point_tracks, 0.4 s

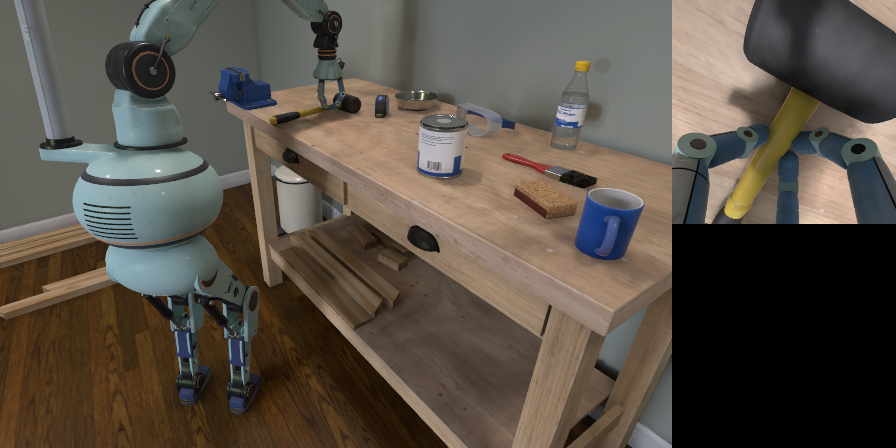R -25 -393 1454, 2 87 49, 51 42 -75, 18, tips 0 -23 146, 10 10 143, -9 10 143. Camera 1296, -2 -87 -50
0: (326.5, 67.4, 1.395)
1: (324.6, 103.9, 1.468)
2: (330.3, 106.3, 1.440)
3: (0.000, -0.023, 0.146)
4: (0.010, 0.010, 0.143)
5: (-0.009, 0.010, 0.143)

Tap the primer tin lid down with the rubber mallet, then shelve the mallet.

0: (325.9, 54.0, 1.373)
1: (325.5, 92.2, 1.440)
2: (328.9, 93.4, 1.423)
3: (0.000, 0.002, 0.133)
4: (-0.001, -0.008, 0.133)
5: (0.000, -0.010, 0.133)
